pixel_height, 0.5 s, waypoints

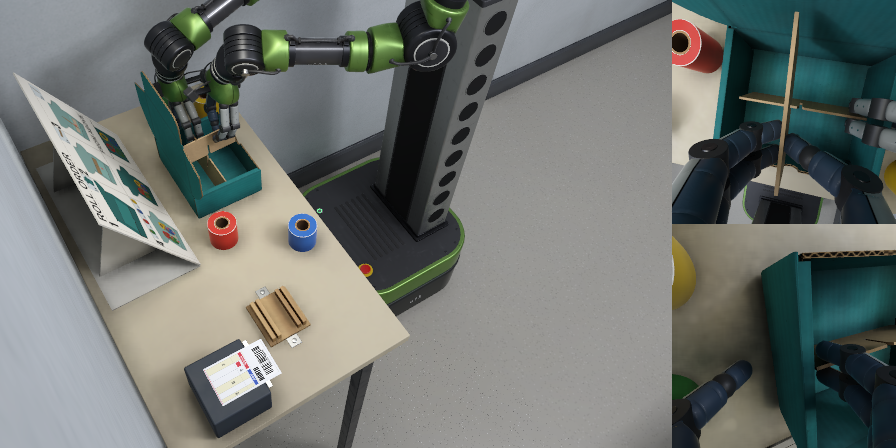R -277 1106 1020, 20 93 -30, 51 -36 -78, 53, tips 0 -36 145, 12 35 147, -12 35 147. L -191 1023 944, -10 97 -24, -61 13 78, 0, tips 0 7 145, 12 -8 146, -12 -7 146. Base. Camera 1152, 5 82 57, 100 -6 0

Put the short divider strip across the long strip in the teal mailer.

R187131046500500500499t500500500i500500499m500500499 L216133116501505501500t500486492i500512495m500513494 B500499500
